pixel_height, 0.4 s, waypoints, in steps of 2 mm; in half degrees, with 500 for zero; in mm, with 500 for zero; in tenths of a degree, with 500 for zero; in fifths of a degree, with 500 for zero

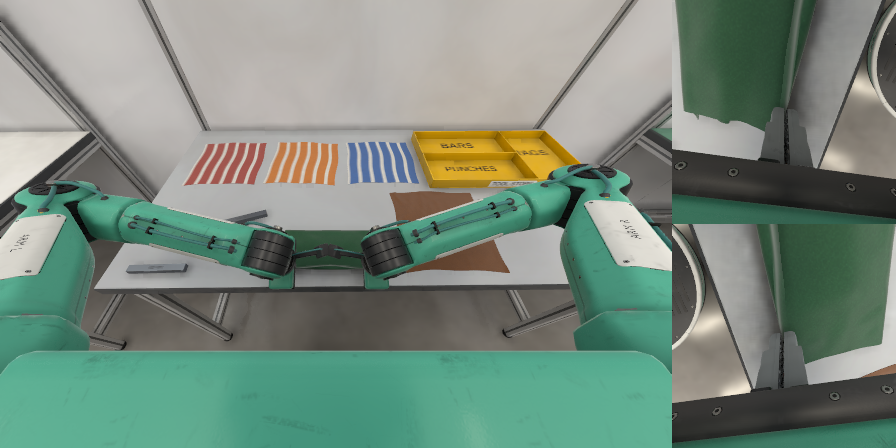R 85 531 268, 0 94 34, 0 -34 94, 2. L -116 532 269, -1 94 35, 2 35 -94, 2. Base. Head 0 52. Camera 1352, 0 79 61, 100 0 0

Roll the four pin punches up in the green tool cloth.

R367269409500500500501 L291268409499500500499 B500500500 E500500
